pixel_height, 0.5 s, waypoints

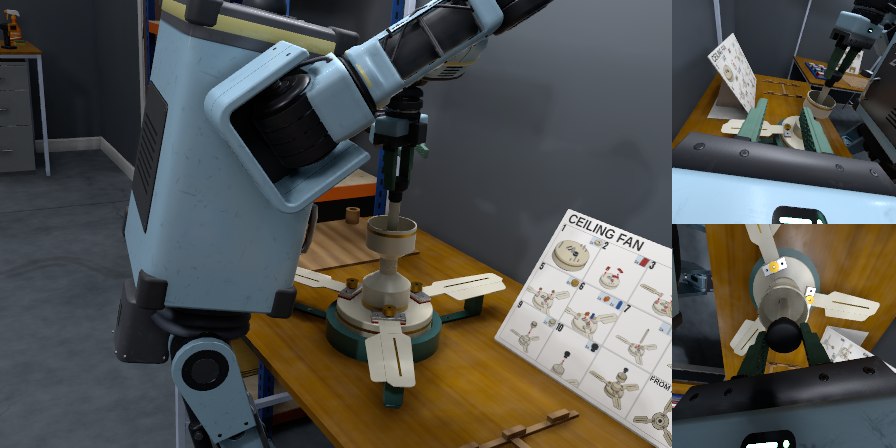R 136 344 1224, 1 100 -2, 60 1 80, 42. L 191 345 1471, 33 17 -93, -94 -1 -34, 44. Base. Camera 668, 2 34 94, 100 -6 0

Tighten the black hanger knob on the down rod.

R396180323500412501513 L412151323 B500500500
